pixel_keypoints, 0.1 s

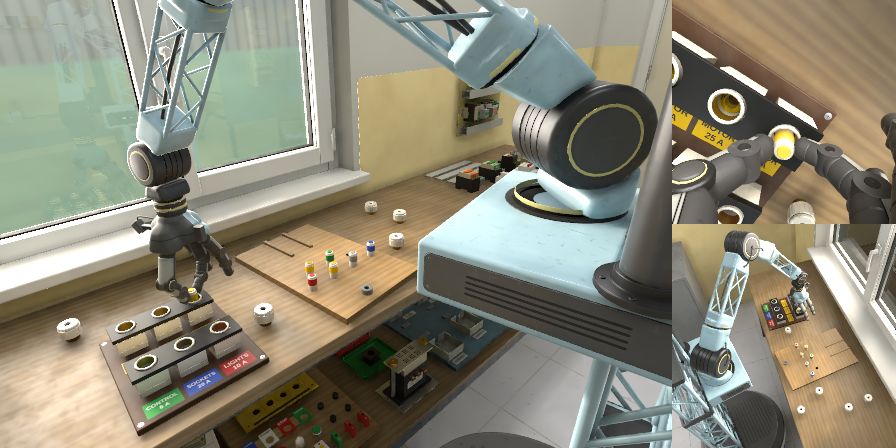R -307 136 855, 5 91 41, 35 -40 85, 16, tips 0 -21 175, 30 98 176, 0 19 178, -30 95 177. Camera 544, -5 -91 -41

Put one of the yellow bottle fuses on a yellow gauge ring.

R343518500351598507358591493t500502499i500500500m500497499r500500500
